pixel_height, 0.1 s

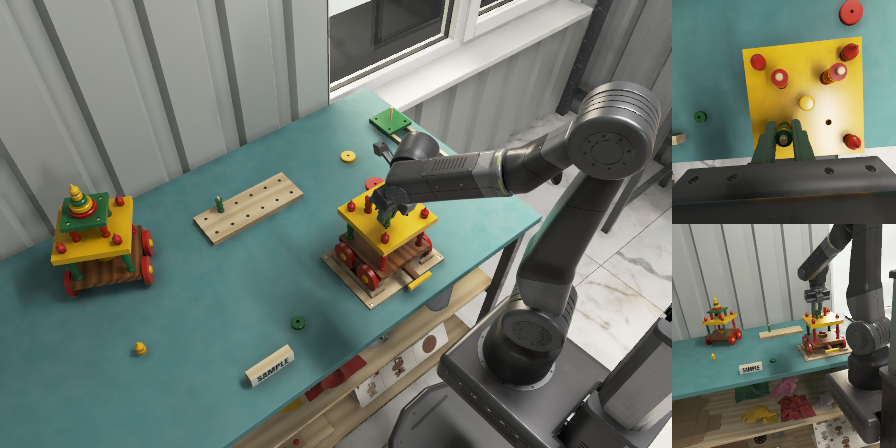R 113 910 808, -16 97 20, 79 1 61, 18. Base. Camera 1131, 0 76 65, 100 0 0

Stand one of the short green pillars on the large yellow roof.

R385217212500500500492 B500500500
